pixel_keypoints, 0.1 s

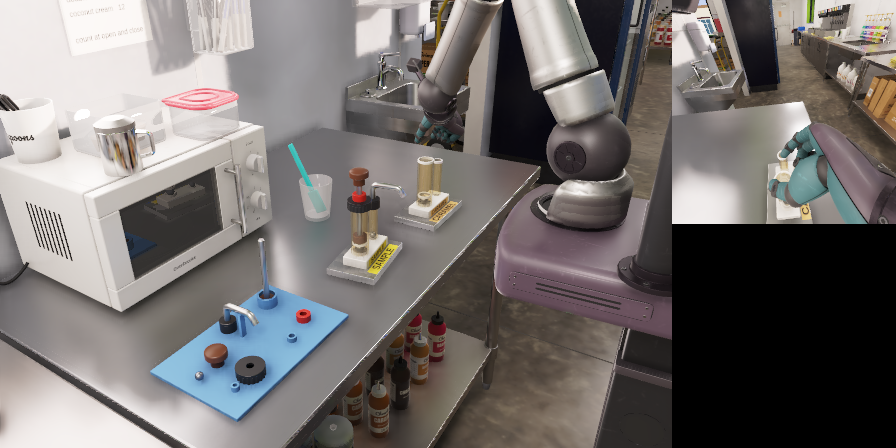R 215 -206 1348, -34 45 83, 83 -28 49, 21, tips 15 22 125, 15 72 126, 6 43 73, -10 41 65, -22 39 59. Base. Camera 660, -3 -89 -46

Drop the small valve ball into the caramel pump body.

R615315497582366496597360498t500500500i500500500m500500500r500500501l500500500 B500500500
